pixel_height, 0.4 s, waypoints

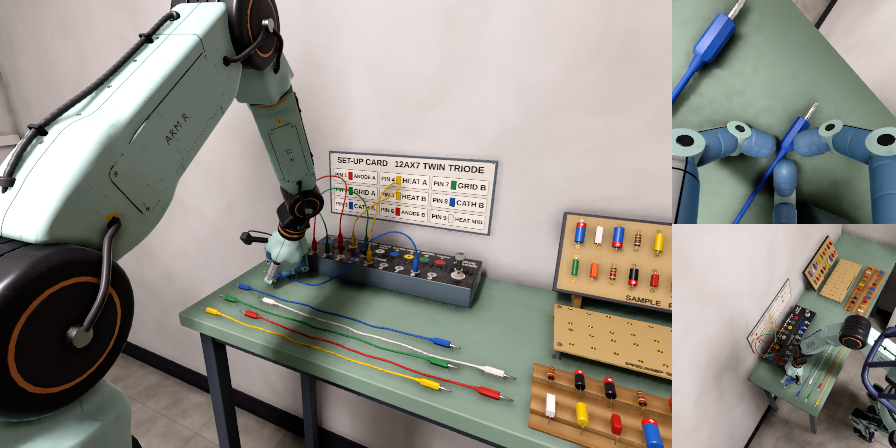R -151 423 818, -31 88 35, 37 -23 90, 16, tips 0 -15 132, 15 8 132, -13 8 132. Base. Camera 428, -1 34 94, 100 3 0

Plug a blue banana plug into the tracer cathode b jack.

R277276000500500500484t500506501i496498501m505496501 B500500500
